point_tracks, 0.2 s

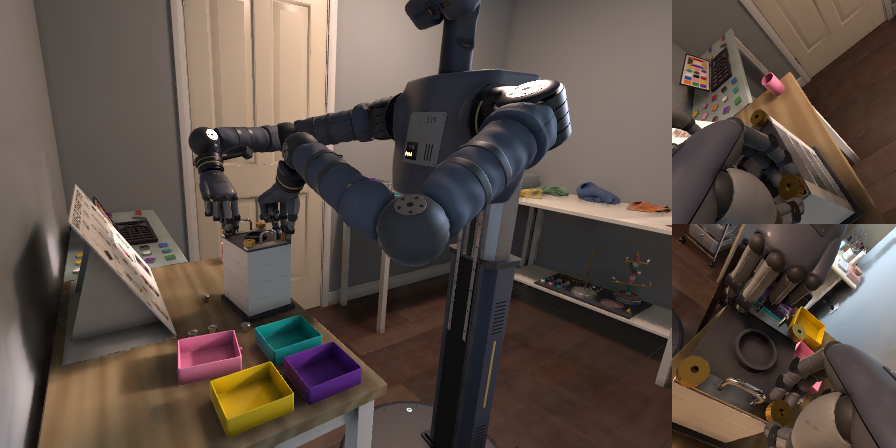R -260 9 883, -3 97 26, 55 23 -80, 17, tips 15 31 124, 24 62 125, 6 63 125, -10 40 63, -21 39 57. L -118 22 850, -3 96 26, 55 24 -80, 17, tips 15 -31 124, 24 -63 125, 6 -61 124, -9 -40 63, -21 -39 56. Base. Camera 437, 3 -96 -26
0: (224.0, 176.7, 0.852)
1: (223.9, 225.0, 0.897)
2: (228.8, 228.7, 0.868)
3: (0.015, 0.031, 0.124)
4: (0.024, 0.062, 0.125)
5: (0.006, 0.063, 0.125)
6: (-0.010, 0.040, 0.063)
7: (-0.021, 0.039, 0.057)
10: (283.7, 180.9, 0.818)
11: (287.3, 234.9, 0.835)
12: (280.3, 230.7, 0.865)
13: (0.015, -0.031, 0.124)
14: (0.024, -0.063, 0.125)
15: (0.006, -0.061, 0.124)
16: (-0.009, -0.040, 0.063)
17: (-0.021, -0.039, 0.056)
base: (0.000, 0.000, 0.000)

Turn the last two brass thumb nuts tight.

0: (223.8, 176.2, 0.851)
1: (225.9, 225.2, 0.892)
2: (226.4, 227.6, 0.872)
3: (0.016, 0.043, 0.120)
4: (0.023, 0.057, 0.123)
5: (0.006, 0.055, 0.123)
6: (-0.010, 0.040, 0.061)
7: (-0.021, 0.039, 0.054)
10: (283.5, 181.0, 0.818)
11: (284.5, 234.1, 0.840)
12: (282.8, 231.5, 0.860)
13: (0.017, -0.051, 0.117)
14: (0.022, -0.052, 0.122)
15: (0.005, -0.053, 0.121)
16: (-0.009, -0.040, 0.061)
17: (-0.020, -0.040, 0.055)
